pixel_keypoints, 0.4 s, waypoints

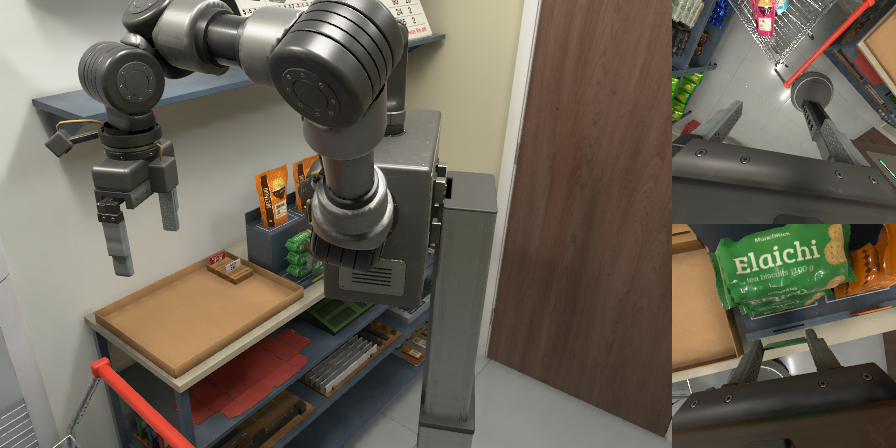R -57 111 1748, -18 69 70, 64 -46 62, 59. L -239 23 724, 0 89 45, 21 -44 88, 110. Base. Camera 1822, 0 -89 -45

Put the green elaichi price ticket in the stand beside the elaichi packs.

R490519514477565517489551509 L296396497335496497283568497 B500500500
